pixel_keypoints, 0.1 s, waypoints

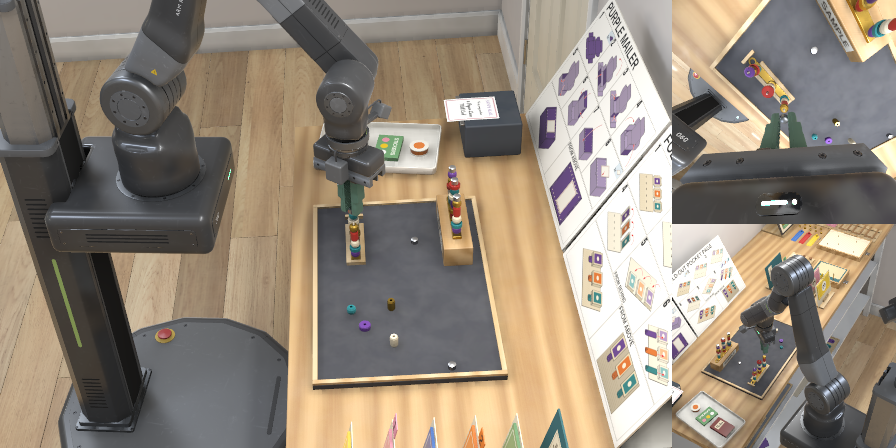R 27 -31 1781, 6 76 64, 81 34 -47, 11. Camera 1244, -6 -77 -64

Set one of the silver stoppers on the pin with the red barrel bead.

R512397507511480505521485508
